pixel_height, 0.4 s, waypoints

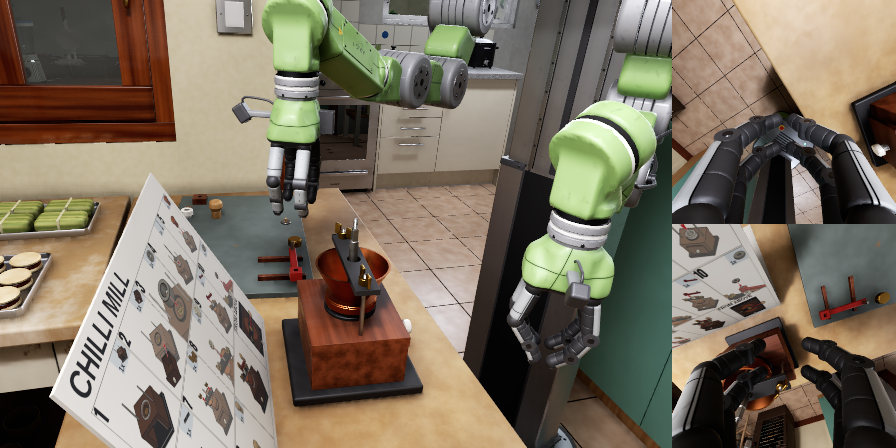R -48 268 667, 0 100 -1, 16 1 99, 39, tips 18 -28 147, 18 28 147, -18 28 147, -18 -28 147. L 275 374 481, 0 100 0, -94 0 33, 4, tips 18 10 147, 18 -10 147, -18 -10 147, -18 10 147. Base. Camera 490, 2 42 91, 100 -5 0

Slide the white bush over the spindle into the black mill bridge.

R252196175501497500499t500500500i500500500m500500500r500500500 L543345117500500500499t500500499i500500500m500500500r500500500 B500500500
